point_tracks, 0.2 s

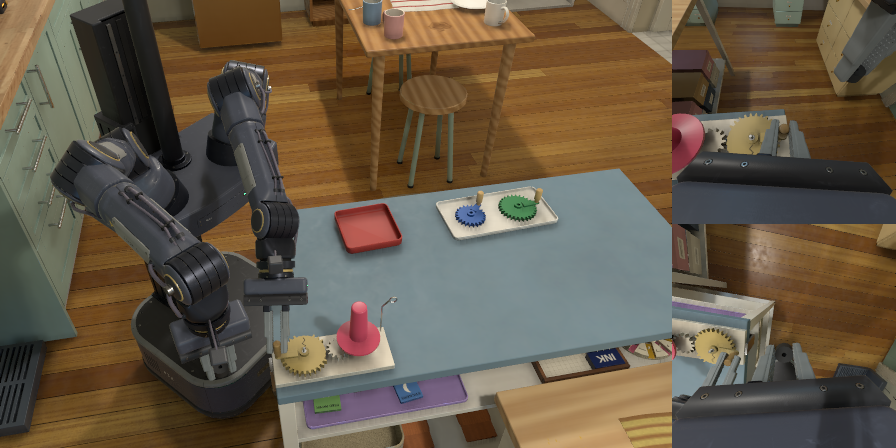R -189 233 952, 1 74 67, -90 30 -31, 25. L -105 218 1042, 3 100 -8, -100 3 -1, 14. Base. Camera 1786, -1 -74 -68
0: (207.3, 319.8, 0.872)
1: (232.2, 361.4, 0.959)
2: (205.7, 371.6, 0.945)
10: (275.0, 277.5, 1.052)
11: (266.7, 345.4, 1.042)
12: (285.6, 344.9, 1.042)
base: (0.000, 0.000, 0.000)

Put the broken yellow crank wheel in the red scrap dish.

0: (207.2, 319.8, 0.872)
1: (225.0, 364.1, 0.955)
2: (213.0, 368.7, 0.949)
10: (273.8, 271.6, 1.041)
11: (269.0, 340.0, 1.031)
12: (280.4, 339.7, 1.032)
